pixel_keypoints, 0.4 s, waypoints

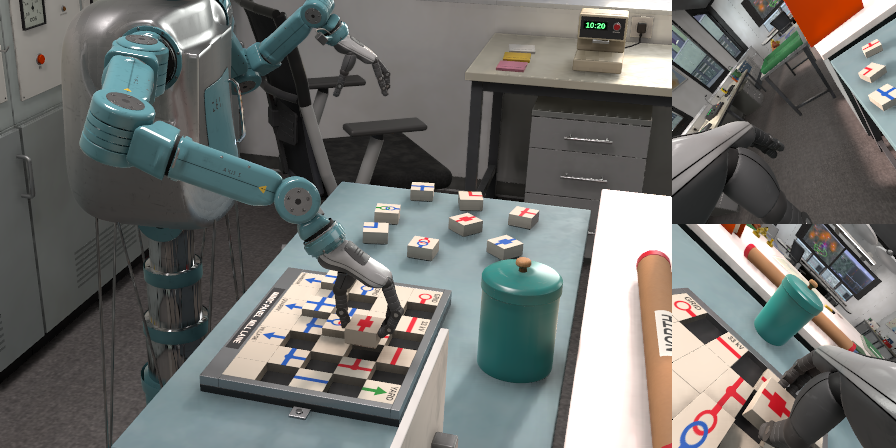R 46 151 1471, 0 92 39, 95 12 -27, 44, tips 15 16 124, 20 75 125, 3 75 125. L 60 -320 2319, -1 92 39, -99 4 -13, 96, tips 15 12 123, 21 -106 124, 4 -106 125. Base. Camera 789, 1 -92 -39

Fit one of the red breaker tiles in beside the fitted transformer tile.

R529554504513655503544663505t502534490i500476494m501487496 L525226500 B500501500
